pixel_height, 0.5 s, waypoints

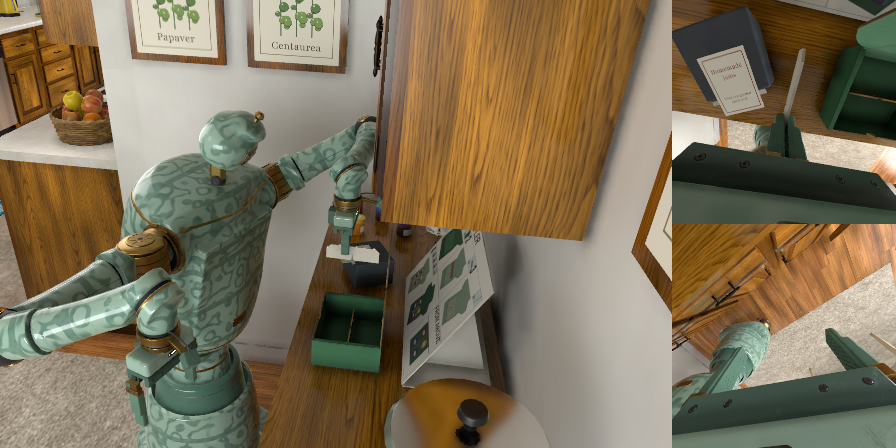R -266 729 720, -1 100 0, -47 0 -88, 110. L 53 719 1229, 1 100 2, -18 2 -98, 2. Base. Camera 859, 2 47 88, 100 -4 0

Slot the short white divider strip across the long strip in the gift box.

R166394130500500500500 L339299113499495500498
